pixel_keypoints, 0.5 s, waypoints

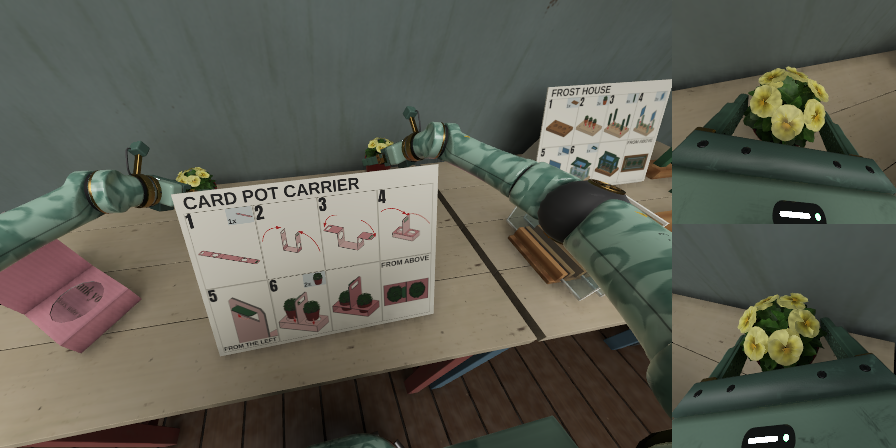R 130 -205 721, -50 -8 86, 79 -45 42, 97. L -361 -93 625, 28 -17 94, 94 26 -23, 95. Base. Head -11 47. Camera 1291, 0 -68 -73

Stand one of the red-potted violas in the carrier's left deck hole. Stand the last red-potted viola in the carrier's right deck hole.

R566312187507362181529335229 L309361382384396348364372401 B500500500
